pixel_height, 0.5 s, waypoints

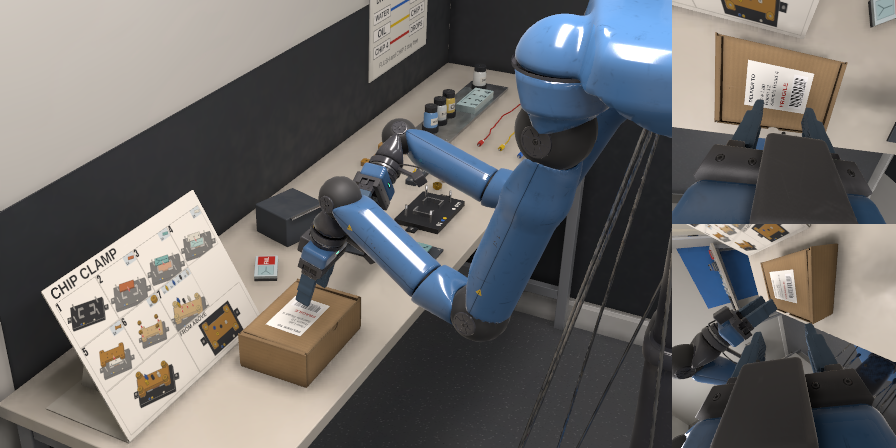R 34 969 1735, -41 55 -73, 24 84 49, 58. L -52 1021 1592, -24 96 18, 48 -5 88, 56. Base. Camera 1160, 0 48 87, 100 1 0

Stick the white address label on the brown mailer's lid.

R366221202500500500522 L325285185521500522524 B500500500
